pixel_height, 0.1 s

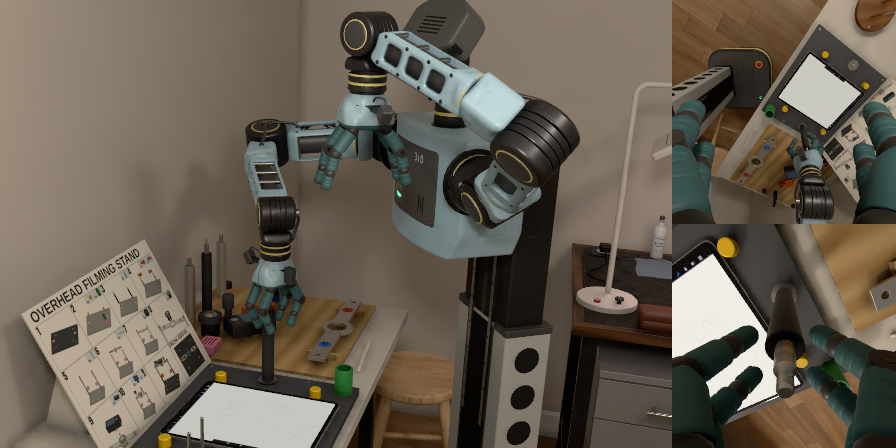R -98 663 1493, 0 100 0, 71 0 70, 37, tips 18 -26 131, 19 26 131, -19 26 131, -19 -26 131. L 54 308 1260, 0 100 0, -95 0 -31, 112, tips 19 66 131, 19 -66 131, -19 -66 131, -19 66 131. Base. Camera 820, 1 29 96, 100 -4 0

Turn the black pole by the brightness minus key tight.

R277317158500431500499t500500500i500500500m500500500r500500500 L362176512500500500500 B500500500
